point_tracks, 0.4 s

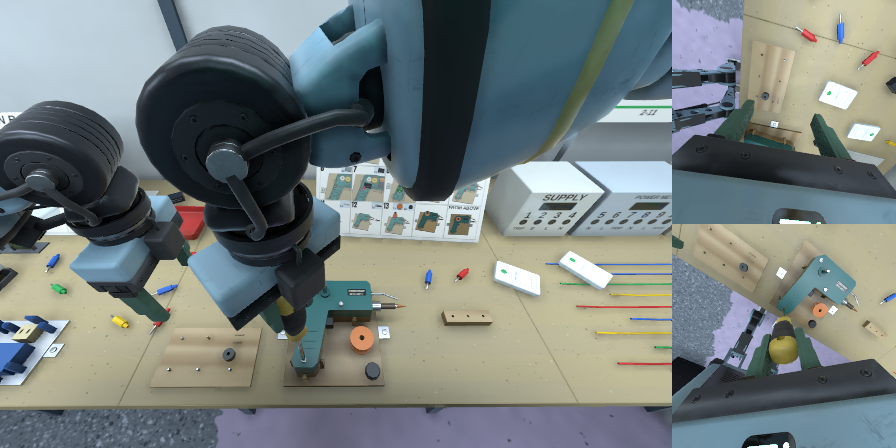R -51 92 278, -1 70 71, 70 -51 50, 31. L -235 87 365, 0 71 70, -1 -70 71, 80. Base. Head 0 45. Camera 498, 0 -71 -71
0: (268.9, 232.9, 0.192)
1: (269.5, 322.5, 0.265)
2: (306.1, 291.3, 0.291)
10: (123.6, 224.9, 0.280)
11: (186.5, 255.8, 0.400)
12: (155.0, 316.7, 0.329)
base: (0.000, 0.000, 0.000)
head: (-0.002, 0.786)

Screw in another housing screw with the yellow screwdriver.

0: (269.7, 236.0, 0.193)
1: (281.2, 307.0, 0.279)
2: (299.3, 308.9, 0.278)
10: (123.7, 224.4, 0.280)
11: (186.6, 255.4, 0.400)
12: (155.1, 316.1, 0.330)
head: (-0.001, 0.784)
